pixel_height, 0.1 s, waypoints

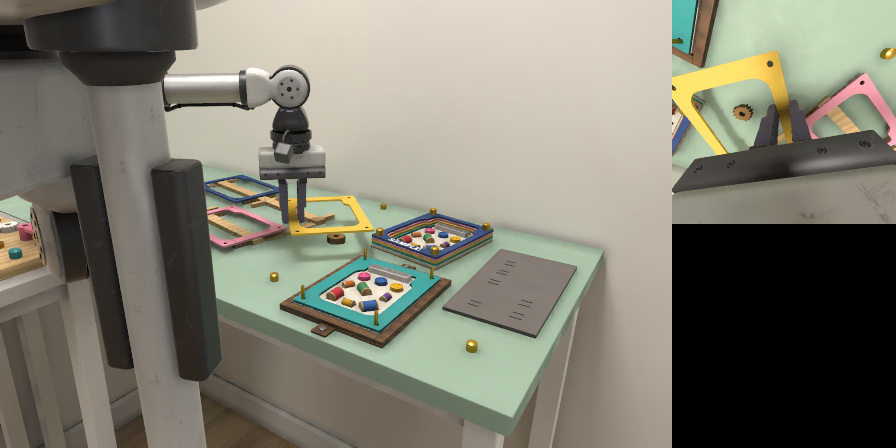R -73 309 878, 0 100 1, -99 1 -17, 17. Base. Camera 371, 0 35 94, 100 -1 0

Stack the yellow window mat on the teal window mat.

R316243060500566500493 B500500500
